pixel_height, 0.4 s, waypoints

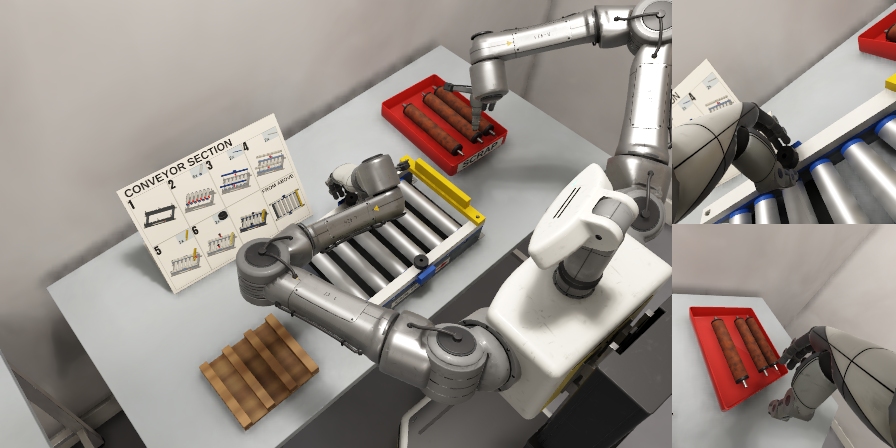R 329 1081 1100, 0 100 0, 35 0 94, 59, tips 12 13 134, 25 88 136, 7 88 136, -12 89 131. L 4 1190 926, 0 100 1, 64 1 -77, 40, tips 14 -23 134, 25 -79 135, 7 -79 135, -12 -79 131. Base. Camera 1303, -2 82 58, 100 3 0

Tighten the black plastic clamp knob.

R476114221500500500501t500500501i500500500m500500500r500500500 L351196112500500500489t500499500i500509500m500508500r500507500 B500500500
